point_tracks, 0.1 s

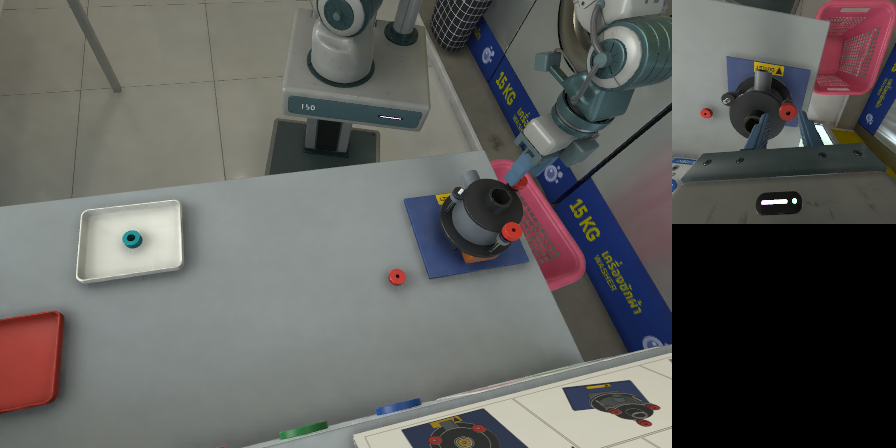R 302 -83 626, -11 46 88, 90 -34 29, 40. Camera 1463, 11 -46 -88
0: (572.6, 119.1, 0.520)
1: (509.8, 176.9, 0.617)
2: (538.1, 165.6, 0.634)

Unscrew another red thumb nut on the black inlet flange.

0: (575.3, 117.5, 0.523)
1: (511.8, 174.5, 0.621)
2: (541.1, 165.0, 0.637)
